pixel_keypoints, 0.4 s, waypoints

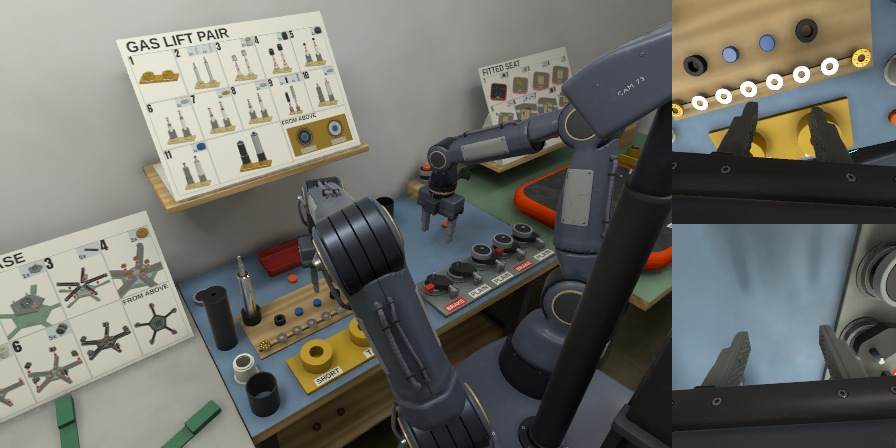R 268 22 1135, 3 83 55, 67 39 -63, 65. L -14 131 935, 4 82 56, 98 -15 14, 48. Base. Camera 1507, -4 -82 -56

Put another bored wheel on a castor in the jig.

R560462536550506539565530530 L489522500 B500500500
